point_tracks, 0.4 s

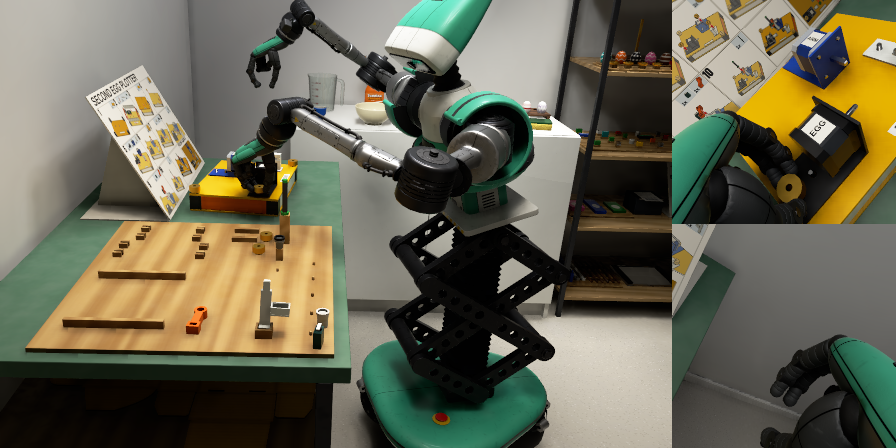R -204 -402 1814, -3 93 38, -98 -10 16, 26, tips 15 26 124, 24 68 125, 7 67 125, -10 40 66, -22 39 59. L -170 -83 1407, 6 86 51, 89 19 -42, 17, tips 16 -30 124, 23 -64 124, 6 -62 124, -10 -42 57, -22 -41 52. Base. Camera 1378, 3 -92 -38
0: (263.2, 38.6, 1.768)
1: (271.5, 82.7, 1.810)
2: (255.8, 81.6, 1.817)
3: (0.015, 0.026, 0.124)
4: (0.024, 0.068, 0.125)
5: (0.007, 0.067, 0.125)
6: (-0.010, 0.040, 0.066)
7: (-0.022, 0.039, 0.059)
10: (251.4, 135.1, 1.346)
11: (265.2, 187.0, 1.399)
12: (251.1, 184.2, 1.415)
13: (0.016, -0.030, 0.124)
14: (0.023, -0.064, 0.124)
15: (0.006, -0.062, 0.124)
16: (-0.010, -0.042, 0.057)
17: (-0.022, -0.041, 0.052)
base: (0.000, 0.000, 0.000)

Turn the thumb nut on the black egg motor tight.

0: (262.9, 38.8, 1.769)
1: (271.2, 82.9, 1.810)
2: (255.5, 81.8, 1.818)
10: (254.9, 135.6, 1.343)
11: (266.3, 185.9, 1.406)
12: (248.4, 185.0, 1.408)
13: (0.016, -0.029, 0.124)
14: (0.023, -0.065, 0.125)
15: (0.006, -0.063, 0.124)
16: (-0.010, -0.041, 0.058)
17: (-0.022, -0.041, 0.053)
